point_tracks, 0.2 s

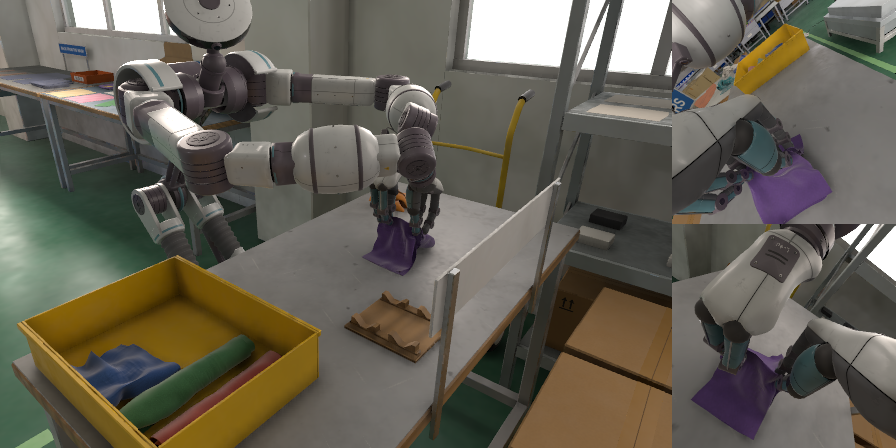R 209 5 1216, -4 90 44, 60 -33 73, 0, tips 22 45 154, 30 63 155, 6 62 153. L 130 -21 1271, 2 92 40, 60 -33 73, 0, tips 20 -44 153, 32 -64 154, 5 -65 155. Base. Camera 1465, 1 -91 -42
0: (424.2, 180.3, 1.163)
1: (416.4, 226.4, 1.209)
2: (420.2, 223.7, 1.224)
3: (0.022, 0.045, 0.154)
4: (0.030, 0.063, 0.155)
5: (0.006, 0.062, 0.153)
10: (385.4, 171.1, 1.223)
11: (386.7, 213.8, 1.279)
12: (382.6, 216.3, 1.264)
13: (0.020, -0.044, 0.153)
14: (0.032, -0.064, 0.154)
15: (0.005, -0.065, 0.155)
base: (0.000, 0.000, 0.000)

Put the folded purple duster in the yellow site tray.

0: (424.0, 170.0, 1.153)
1: (416.2, 216.9, 1.199)
2: (420.0, 214.3, 1.214)
3: (0.025, 0.075, 0.142)
4: (0.028, 0.042, 0.146)
5: (0.007, 0.055, 0.150)
10: (385.4, 161.5, 1.214)
11: (386.3, 204.8, 1.270)
12: (382.2, 207.2, 1.255)
13: (0.025, -0.076, 0.141)
14: (0.029, -0.048, 0.147)
15: (0.007, -0.053, 0.150)
